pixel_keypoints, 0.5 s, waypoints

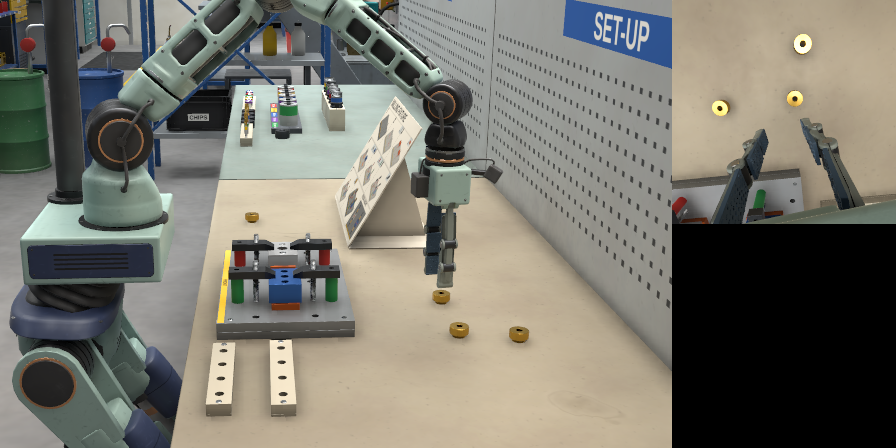R 172 74 1537, -2 96 29, 22 29 -93, 53. Base. Camera 630, 1 -96 -29

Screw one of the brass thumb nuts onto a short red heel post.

R689515484673607484695631484 B500500500
